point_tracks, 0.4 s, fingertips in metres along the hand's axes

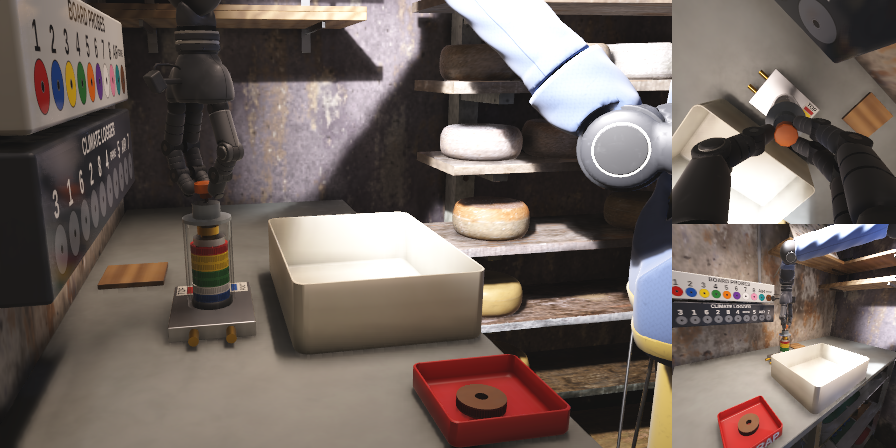R -186 -61 878, 1 97 25, -75 -16 64, 21, tips 0 -22 176, 15 21 178, -15 21 178. Base. Camera 1222, -1 -97 -24
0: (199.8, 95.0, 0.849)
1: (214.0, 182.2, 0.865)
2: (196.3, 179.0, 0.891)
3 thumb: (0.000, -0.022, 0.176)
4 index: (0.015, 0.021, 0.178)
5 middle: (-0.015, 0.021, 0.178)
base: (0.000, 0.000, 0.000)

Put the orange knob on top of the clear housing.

0: (199.8, 98.0, 0.850)
1: (210.8, 184.4, 0.871)
2: (199.5, 182.3, 0.888)
3 thumb: (0.000, -0.011, 0.172)
4 index: (0.015, 0.012, 0.175)
5 middle: (-0.015, 0.012, 0.175)
